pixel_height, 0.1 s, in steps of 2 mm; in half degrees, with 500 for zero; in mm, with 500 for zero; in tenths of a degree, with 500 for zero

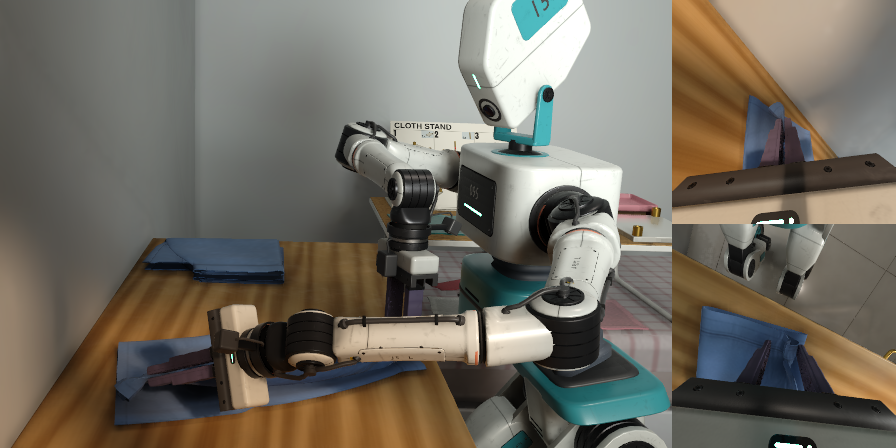R 123 476 1250, -2 100 -1, 37 0 -93, 48. L -224 456 1051, -81 39 44, -20 -88 42, 4. Base. Camera 1288, 1 22 98, 100 -4 0

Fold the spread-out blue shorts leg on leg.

R399344408500500500508 L159374416500500500511 B500500500
